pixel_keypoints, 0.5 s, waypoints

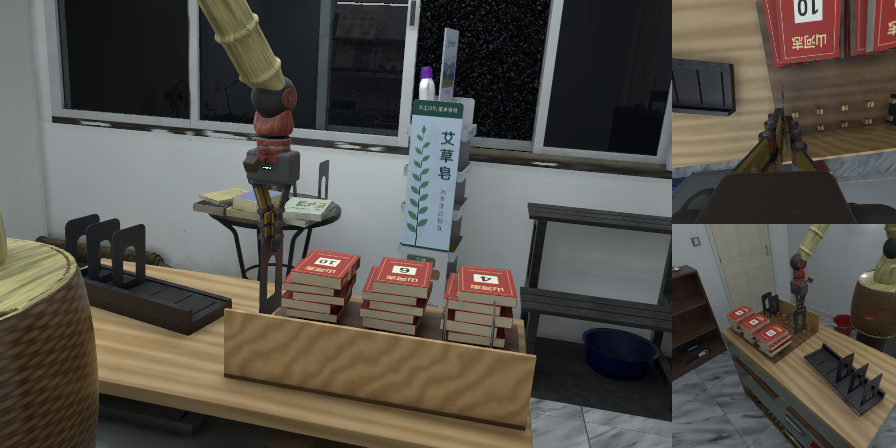R -124 35 1207, -4 96 27, 94 13 -31, 1. Base. Camera 588, 5 -96 -27

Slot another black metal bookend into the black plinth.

R359401578356484576362486577 B500500500
